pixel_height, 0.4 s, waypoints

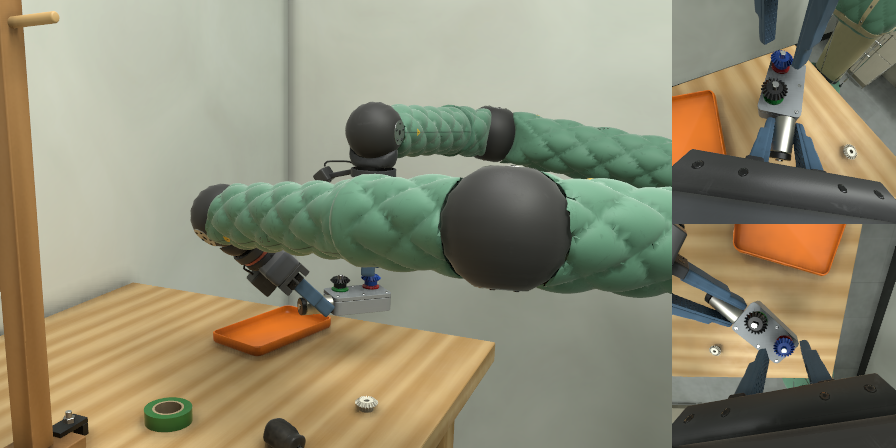R 59 328 1177, -1 100 -2, 20 2 98, 44. L -19 376 1123, 66 70 26, 36 0 -93, 26. Camera 478, 0 22 98, 100 -1 0

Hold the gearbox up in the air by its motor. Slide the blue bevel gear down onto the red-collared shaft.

R392226202500500500500 L304299098500485499474
